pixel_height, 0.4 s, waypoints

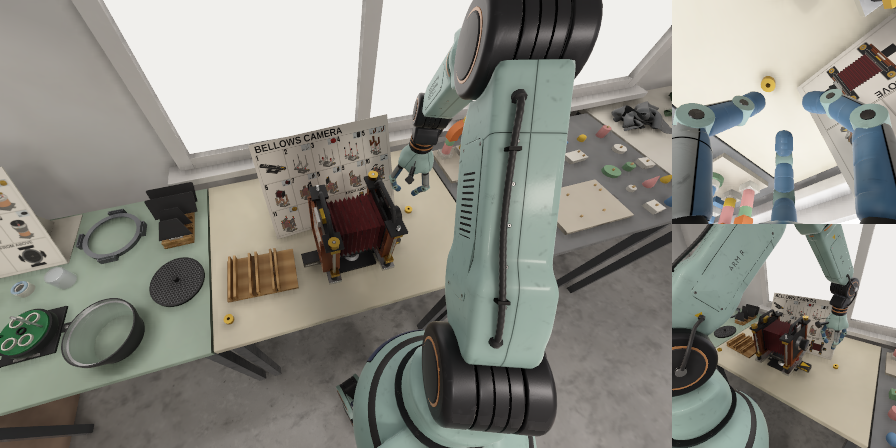R 215 626 565, -1 100 0, -62 -1 78, 39, tips 0 -27 147, 24 13 147, -24 14 147. Base. Camera 771, 0 83 56, 100 0 0

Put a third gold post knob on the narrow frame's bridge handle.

R409203039501509500499i500500500m500500500 B500500500
